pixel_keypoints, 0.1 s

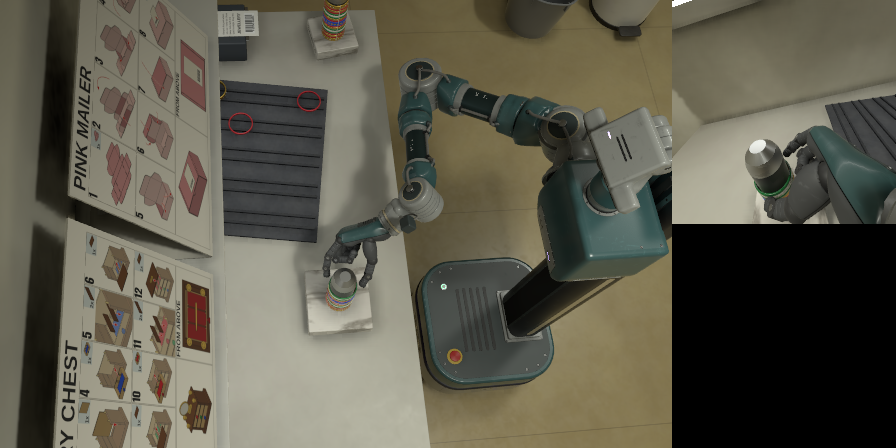R 19 108 1434, -25 92 31, -96 -27 2, 40, tips 15 9 124, 15 85 125, 6 44 67, -10 41 60, -22 40 54. Base. Camera 1514, 8 -36 -93

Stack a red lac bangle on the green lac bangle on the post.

R525476504526562504493548505t500492500i500507500m500500504r500500503l501500503 B500500500
